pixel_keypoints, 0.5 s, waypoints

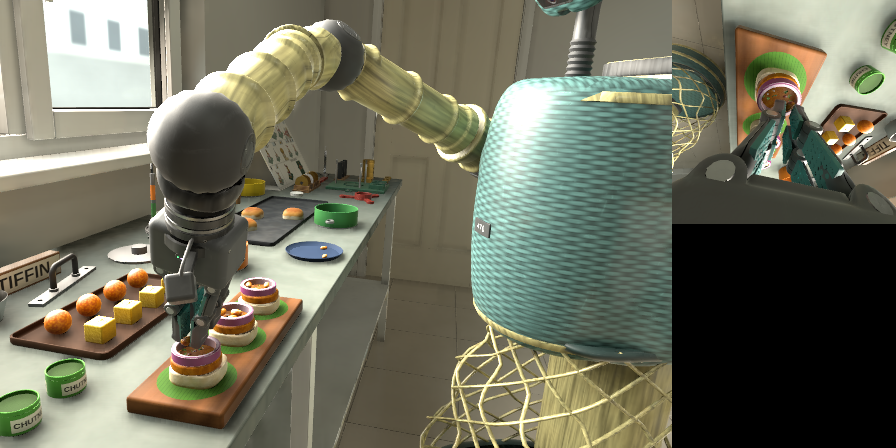R -157 108 553, -19 77 61, -94 -33 12, 9. Camera 331, 5 -97 -24

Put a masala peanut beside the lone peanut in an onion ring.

R364523500379651498344631501
